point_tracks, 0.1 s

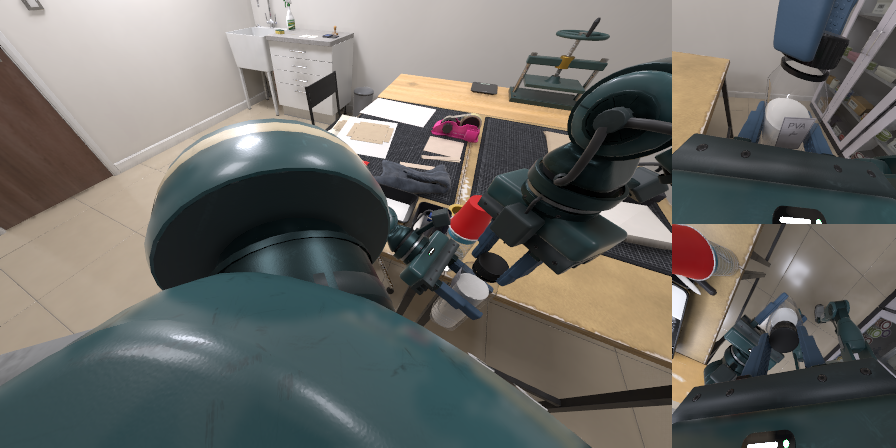R 225 56 319, 1 67 75, 33 70 -63, 38. L 240 127 380, 73 62 -28, -66 56 -50, 46. Camera 1302, 0 -67 -74
0: (554.2, 199.3, 0.229)
1: (478.5, 246.6, 0.337)
2: (510.1, 279.6, 0.301)
10: (417.5, 251.6, 0.413)
11: (469.4, 313.0, 0.363)
12: (483.0, 284.7, 0.396)

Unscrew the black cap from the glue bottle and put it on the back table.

0: (553.5, 198.7, 0.228)
1: (485.3, 258.4, 0.322)
2: (500.3, 266.4, 0.313)
10: (417.9, 251.4, 0.413)
11: (470.8, 310.7, 0.366)
12: (482.3, 286.6, 0.394)
